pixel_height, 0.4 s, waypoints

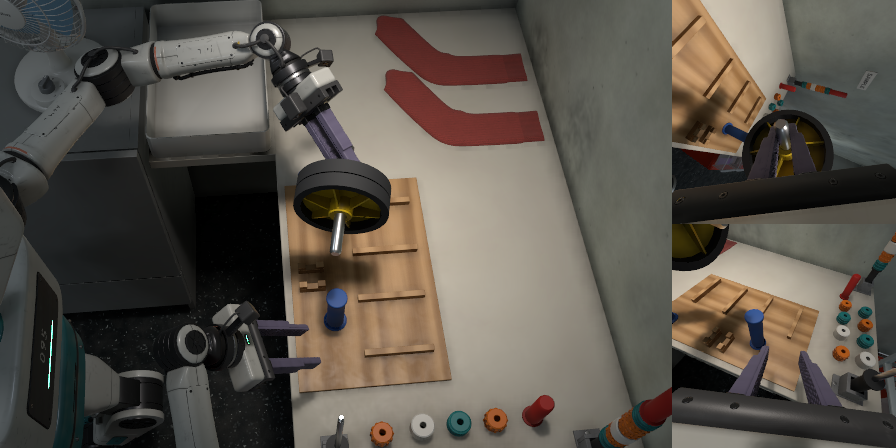R -17 1179 416, 68 69 26, 35 0 -94, 51. L 55 1046 688, 54 41 -74, 54 -84 -7, 18. Base. Camera 1303, 3 87 49, 100 -3 0

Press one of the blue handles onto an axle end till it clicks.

R301301162502506493508 L349168259498500500482 B500500500
